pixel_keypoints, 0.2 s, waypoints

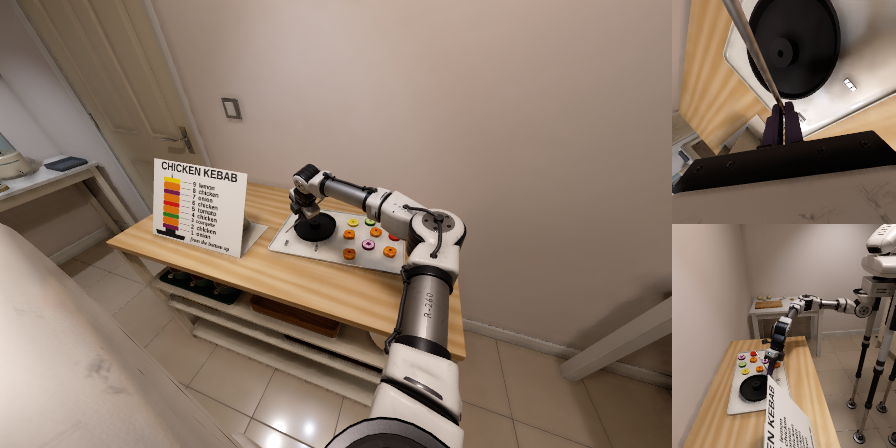R -122 -26 813, -20 44 88, 61 76 -24, 5. Base. Camera 606, 0 -78 -63

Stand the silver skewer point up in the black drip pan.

R469458494467478500470481506 B500500500
